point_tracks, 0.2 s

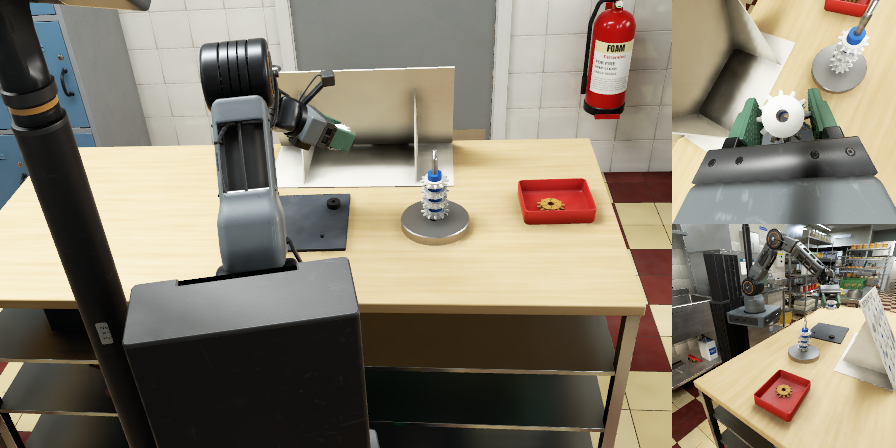R 6 -178 1493, 78 20 60, 45 49 -75, 55. Base. Camera 1747, -8 -81 -57
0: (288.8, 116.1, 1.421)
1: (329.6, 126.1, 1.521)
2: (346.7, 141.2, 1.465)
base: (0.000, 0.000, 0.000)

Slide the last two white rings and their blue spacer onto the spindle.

0: (313.6, 107.6, 1.393)
1: (354.6, 119.1, 1.490)
2: (370.7, 132.5, 1.440)
